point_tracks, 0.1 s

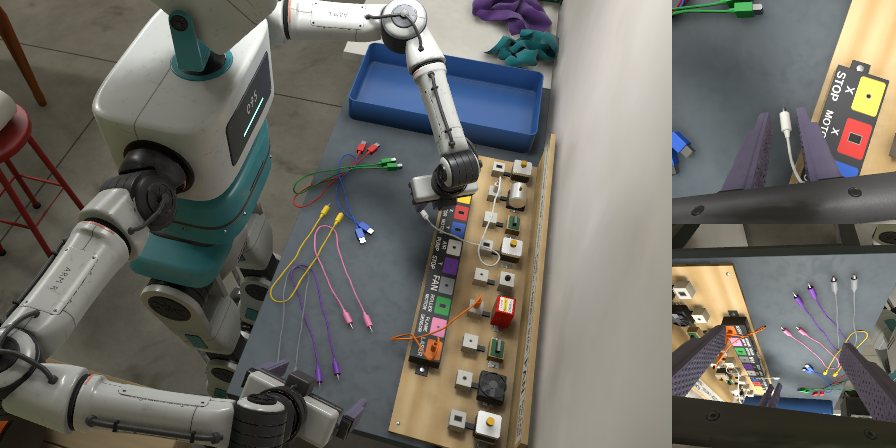R -25 256 949, 25 8 96, -89 -37 27, 128. L 206 -44 1373, -8 22 97, 98 -16 12, 28. Base. Camera 1124, 1 -60 -80
0: (294.8, 402.4, 0.834)
1: (361.9, 407.8, 0.930)
2: (278.3, 366.2, 0.969)
10: (439.6, 188.8, 1.257)
11: (436.5, 202.0, 1.376)
12: (415.9, 205.2, 1.370)
base: (0.000, 0.000, 0.000)

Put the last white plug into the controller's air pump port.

10: (439.7, 191.0, 1.261)
11: (434.5, 204.2, 1.380)
12: (417.9, 207.0, 1.375)
